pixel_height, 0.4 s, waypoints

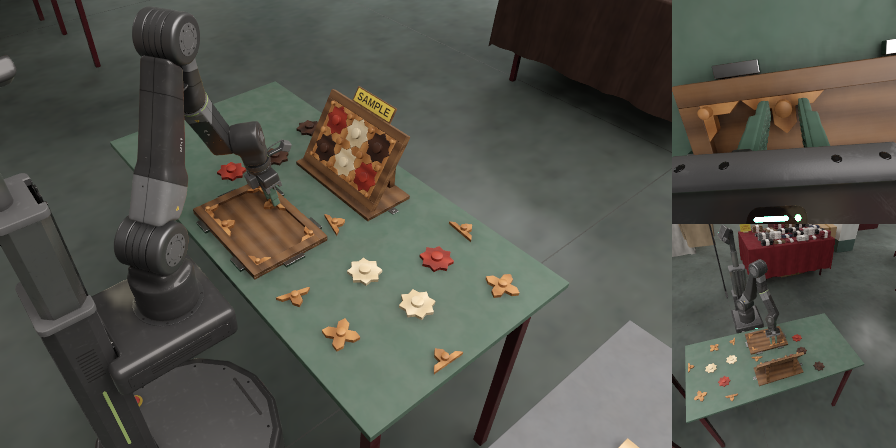R -181 1026 1235, 18 98 13, 58 0 -82, 28. Base. Camera 1061, 0 67 74, 100 0 0

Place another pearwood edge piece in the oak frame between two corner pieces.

R288192070500503500508 B500500500
